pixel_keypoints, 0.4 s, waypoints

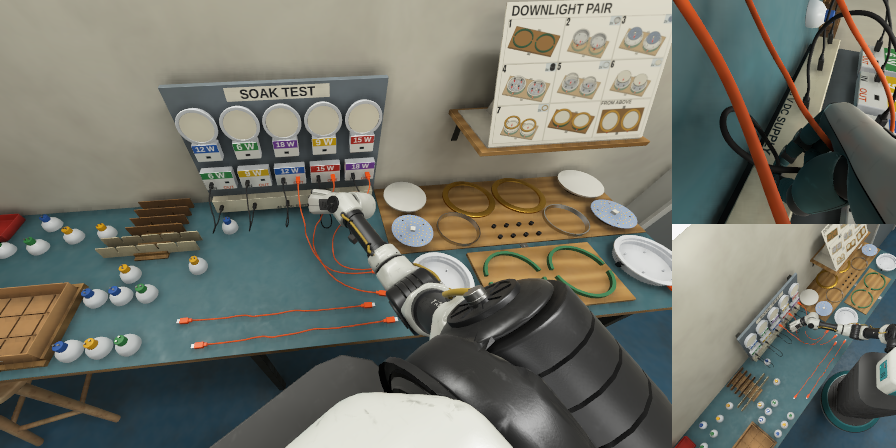R -54 -74 934, -7 -26 96, -99 10 -5, 0, tips 16 37 124, 16 57 126, 7 45 63, -10 42 56, -22 42 51. Base. Head -36 50. Camera 717, 0 -65 -76

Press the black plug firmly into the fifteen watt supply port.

R484475501486464501480465501t500511495i502487494m500500502r500499504l500499501
